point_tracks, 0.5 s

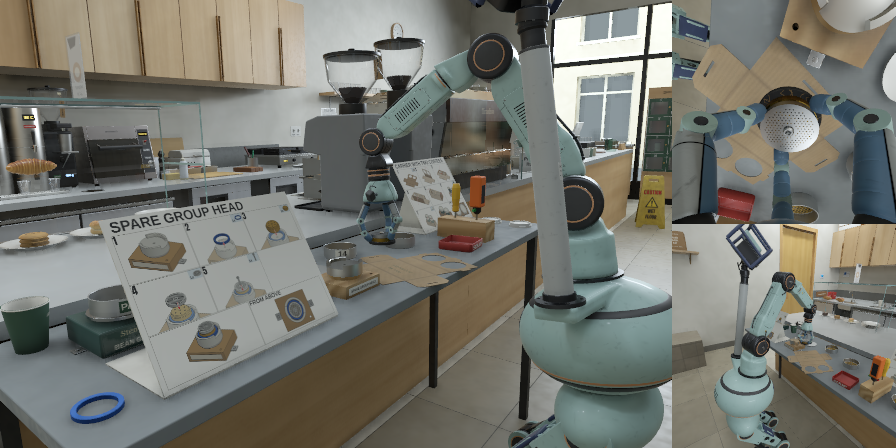R 129 30 1325, 8 99 11, -63 -3 78, 54, tips 0 -28 144, 36 17 146, -34 16 146. Base. Camera 400, -3 -98 -19
0: (379.0, 190.1, 1.312)
1: (392.0, 234.8, 1.296)
2: (372.9, 233.4, 1.354)
3: (0.000, -0.028, 0.144)
4: (0.036, 0.017, 0.146)
5: (-0.034, 0.016, 0.146)
base: (0.000, 0.000, 0.000)

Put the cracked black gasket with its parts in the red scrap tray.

0: (404.1, 186.0, 1.386)
1: (413.3, 228.4, 1.374)
2: (400.2, 227.1, 1.425)
3: (0.000, -0.016, 0.139)
4: (0.003, 0.002, 0.132)
5: (-0.002, 0.001, 0.132)
